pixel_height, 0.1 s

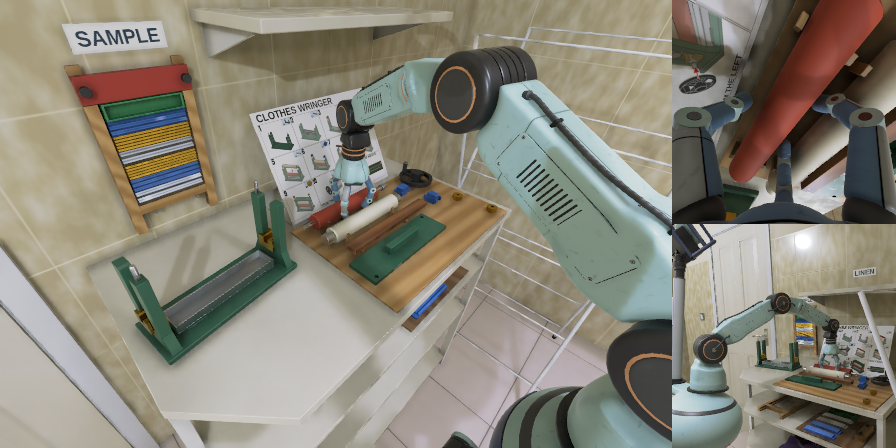R 54 488 741, 0 100 1, 70 1 -71, 74, tips 0 -48 146, 37 22 146, -38 22 146. Base. Camera 524, 2 60 80, 100 -3 0

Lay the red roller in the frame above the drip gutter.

R348205032500500500515t500496500i508504501m492505501 B500500500
